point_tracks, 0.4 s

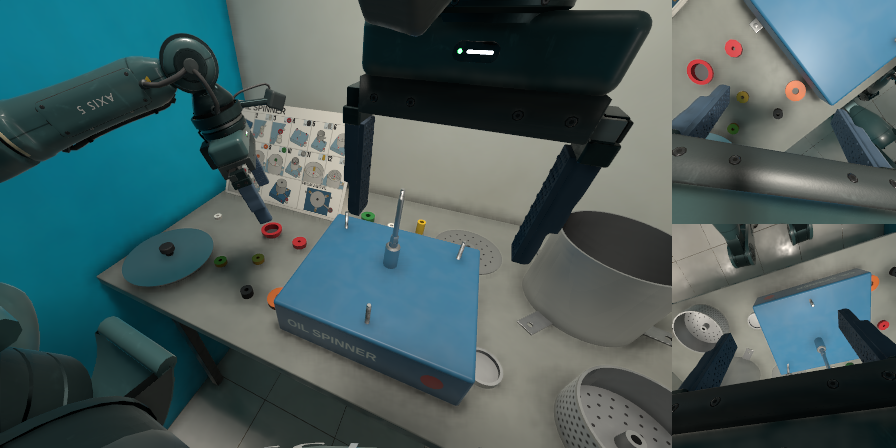R 73 -5 202, 0 79 61, -89 -28 36, 110. L -128 -49 472, 26 72 64, 23 60 -76, 110. Base. Head 27 38. Camera 486, 0 -79 -61
0: (488.7, 12.0, 0.129)
1: (533.1, 243.0, 0.179)
2: (352.7, 194.8, 0.226)
10: (225.4, 129.5, 0.395)
11: (262.4, 216.3, 0.423)
12: (260.6, 176.8, 0.522)
base: (0.000, 0.000, 0.000)
head: (0.474, 0.661)

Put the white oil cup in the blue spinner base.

0: (488.9, 11.9, 0.128)
1: (533.1, 243.1, 0.179)
2: (352.7, 194.8, 0.226)
10: (225.4, 129.5, 0.395)
11: (262.5, 216.3, 0.422)
12: (260.6, 176.8, 0.522)
base: (0.049, 0.054, 0.036)
